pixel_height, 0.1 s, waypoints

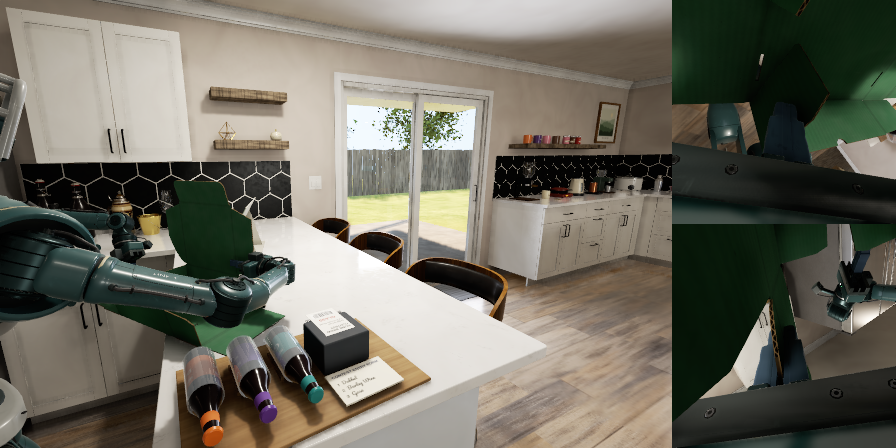R -338 326 983, -87 0 49, -49 2 -87, 3. L -654 377 941, 32 87 -37, 82 -45 -35, 0. Base. Camera 466, 0 20 98, 100 1 0

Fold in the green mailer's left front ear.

R234262138499500500498 L135290079501500500500 B500500500
